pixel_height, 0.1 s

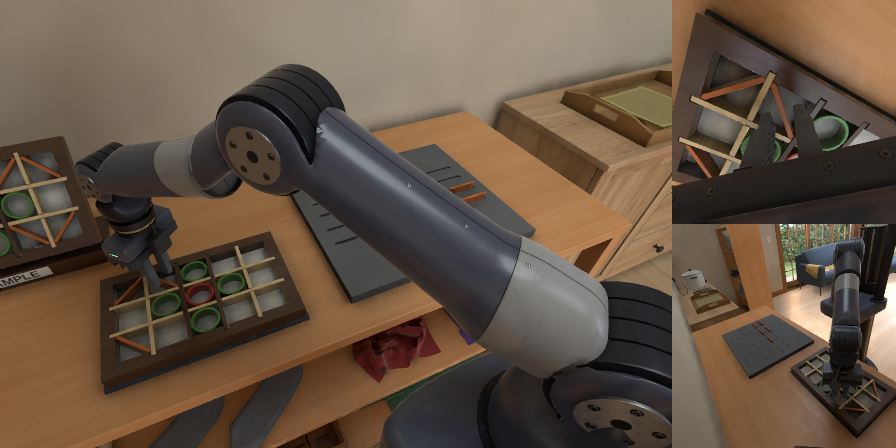R -320 553 462, 0 100 0, 36 0 93, 22. Base. Camera 605, 0 68 73, 100 0 0

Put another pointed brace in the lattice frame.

R172261069500495500500 B500500500
